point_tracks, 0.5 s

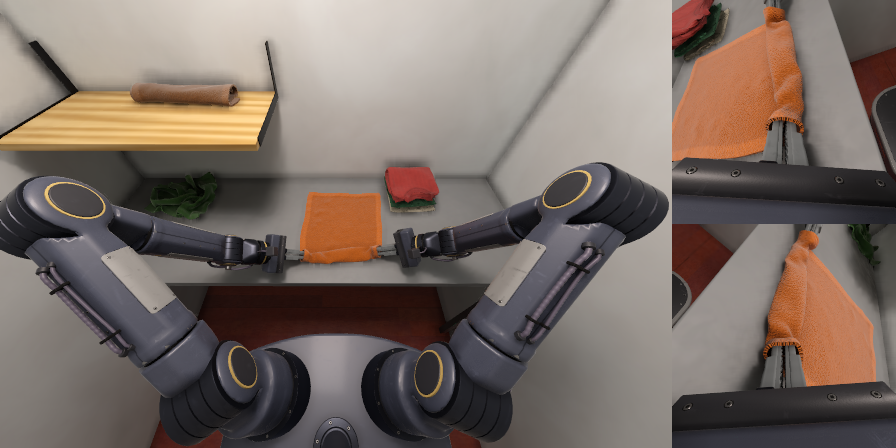R 144 90 743, -78 18 60, -30 -95 -9, 3. L -112 102 734, 76 14 63, -8 99 -12, 3. Base. Head 0 52. Camera 1468, 0 -61 -79
0: (414.0, 245.6, 0.671)
1: (379.2, 253.3, 0.745)
2: (377.3, 246.8, 0.742)
10: (265.7, 252.0, 0.658)
11: (300.4, 257.7, 0.733)
12: (301.1, 250.6, 0.736)
base: (0.000, 0.000, 0.000)
head: (0.000, 0.908)

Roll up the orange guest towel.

0: (415.0, 245.1, 0.669)
1: (380.4, 254.3, 0.743)
2: (377.6, 244.9, 0.740)
10: (264.8, 251.5, 0.656)
11: (299.5, 259.6, 0.730)
12: (300.6, 247.9, 0.734)
head: (0.002, 0.906)
